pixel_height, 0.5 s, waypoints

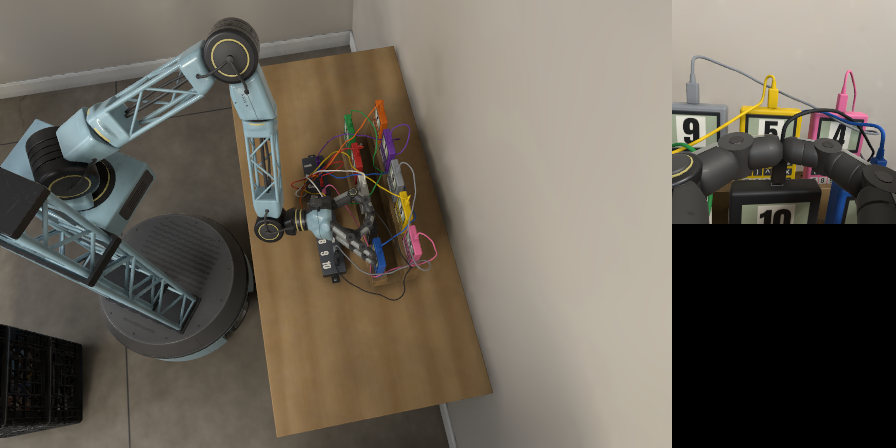R 96 1205 483, 99 -14 4, 4 -4 -100, 0, tips 0 -13 158, 30 123 158, 0 7 160, -30 124 158. Base. Camera 1420, 0 94 35, 100 0 0

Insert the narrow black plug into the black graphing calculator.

R371215197499500500500t500505497i500504496m500492495r500503497 B500500500
